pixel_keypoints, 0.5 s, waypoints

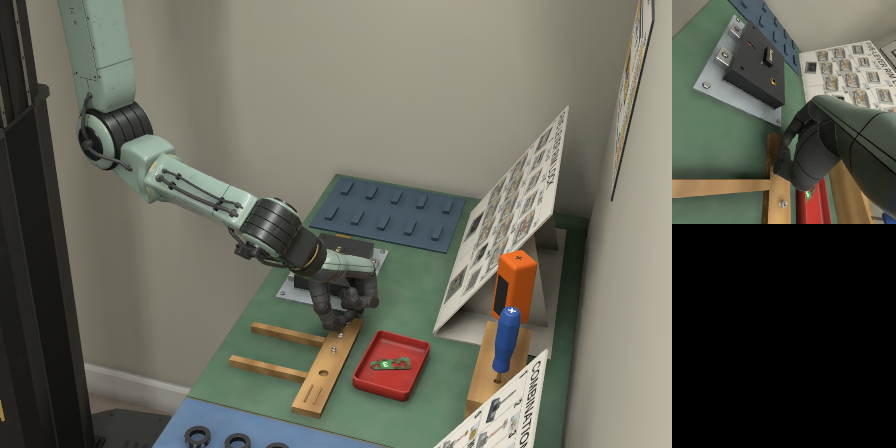R 22 166 1438, 20 92 35, 67 -39 63, 0, tips 22 44 129, 25 66 131, 8 52 80, -13 49 72. Base. Camera 899, 4 -86 -52

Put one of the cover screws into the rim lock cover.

R496515500t501505498i501495497m500502496r499502496 B500500500
